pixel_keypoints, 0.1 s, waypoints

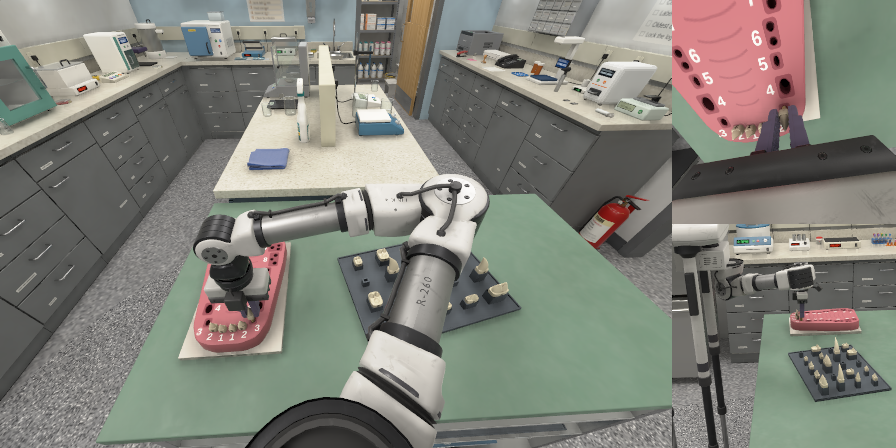R -189 192 565, 0 75 67, 100 -5 5, 14. Base. Head -3 42. Camera 608, 0 -74 -67

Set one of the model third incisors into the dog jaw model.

R402588524412634522421634520 B500500500 E503501
